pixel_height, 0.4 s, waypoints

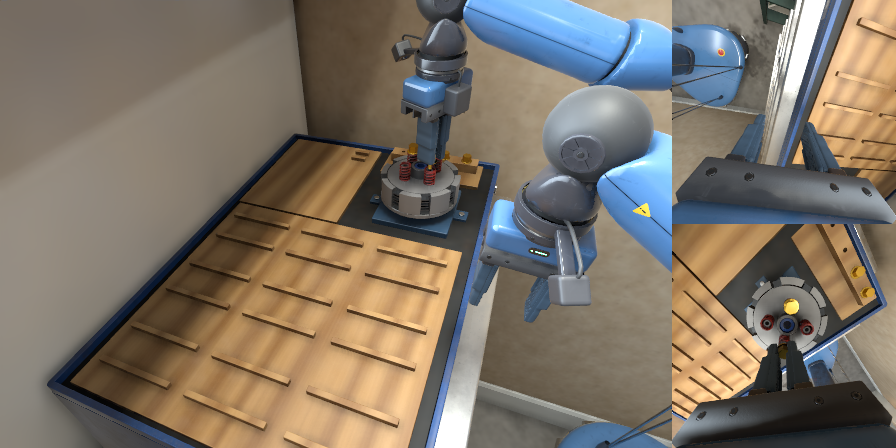R 128 344 580, 0 100 0, 77 0 63, 13. L 173 395 327, -10 99 9, -93 -13 34, 52. Base. Camera 476, -4 64 77, 100 6 0

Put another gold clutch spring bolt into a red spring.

R429156122500500500494 L504298081 B500500500
